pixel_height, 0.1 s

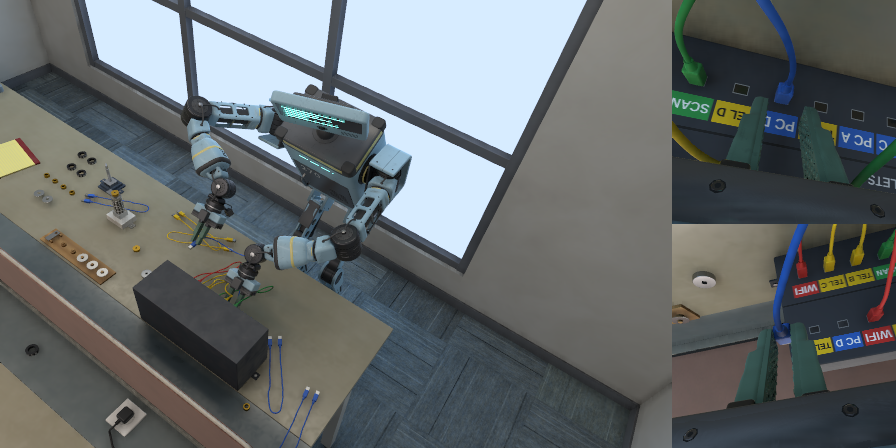R -327 1390 1177, -39 70 -60, 83 0 -55, 13. L -183 1490 975, -38 73 -57, 84 1 -55, 27. Base. Camera 1568, 9 72 68, 99 -12 0

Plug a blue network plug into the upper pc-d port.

R197240178500500500487 L235293116500500500499 B500500500
